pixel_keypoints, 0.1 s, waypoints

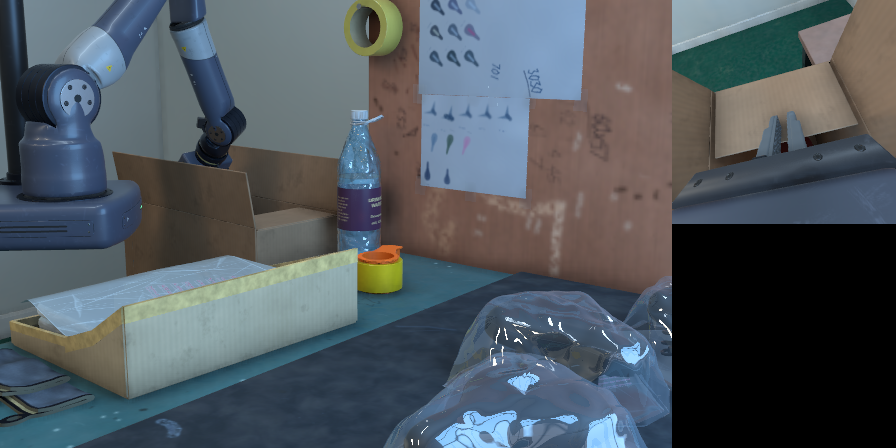R -332 -77 1924, -45 58 68, 72 -22 66, 12. Camera 1186, -1 -98 -21

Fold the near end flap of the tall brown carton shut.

R375368488344425481370417495
